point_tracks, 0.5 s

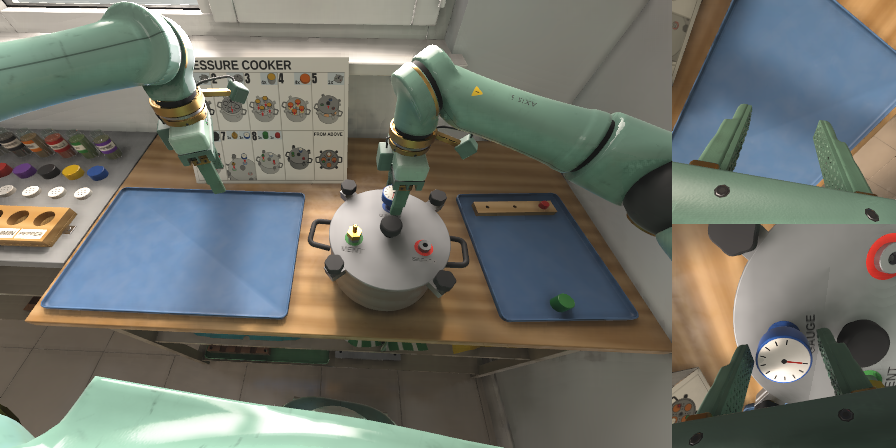R 113 -54 512, -1 59 81, -1 81 -59, 57. L -222 -92 490, 1 58 82, 31 78 -55, 56. Base. Head 8 54. Camera 1316, 0 -59 -81
0: (407.8, 143.4, 0.415)
1: (391.0, 180.7, 0.535)
2: (395.7, 210.5, 0.489)
10: (184.9, 114.3, 0.392)
11: (216.8, 187.8, 0.469)
12: (214.5, 160.2, 0.511)
base: (0.000, 0.000, 0.000)
head: (0.141, 0.944)

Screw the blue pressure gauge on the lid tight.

0: (407.5, 143.1, 0.414)
1: (374.3, 187.8, 0.521)
2: (412.1, 201.9, 0.501)
10: (184.8, 114.3, 0.392)
11: (216.7, 187.7, 0.469)
12: (214.4, 160.1, 0.511)
